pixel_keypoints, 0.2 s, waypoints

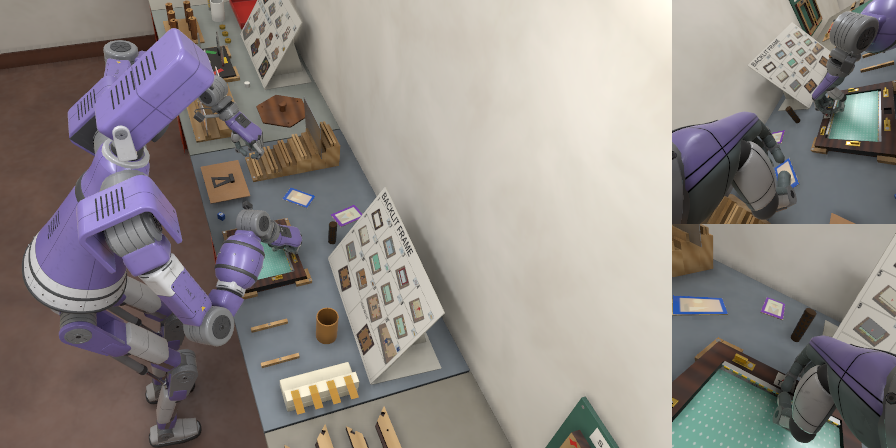R -150 74 1788, -14 55 82, 95 -16 27, 0, tips 17 36 106, 19 54 108, 7 43 68, -10 42 60. L -257 -198 1814, 3 70 71, -89 -30 33, 5, tips 17 -32 106, 18 -61 108, 7 -43 74, -10 -40 66. Base. Camera 1388, 4 -68 -73

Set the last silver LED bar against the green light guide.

R453504501446537501453535501t500503499i500497499m500500501r500500500 L408351500t500500500i500500500m500500500r500500500 B500500500
